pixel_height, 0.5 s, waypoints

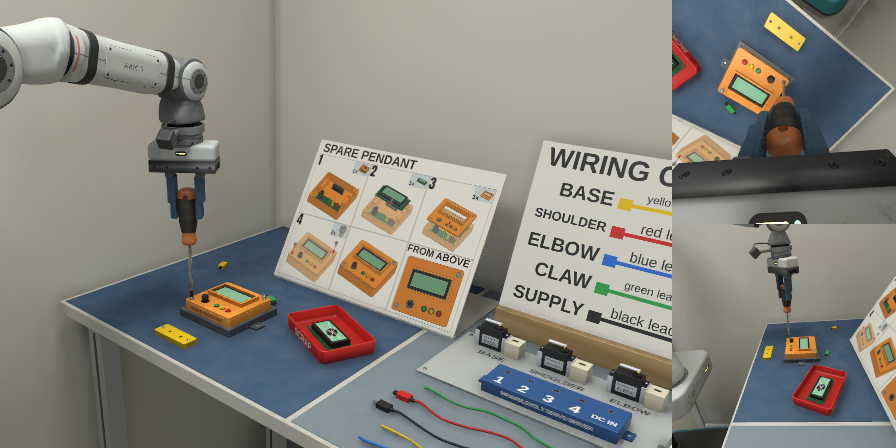R -247 368 1127, 0 100 0, -100 0 0, 32. Camera 566, 1 32 95, 100 -2 0

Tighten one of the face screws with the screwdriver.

R186211197500634500490
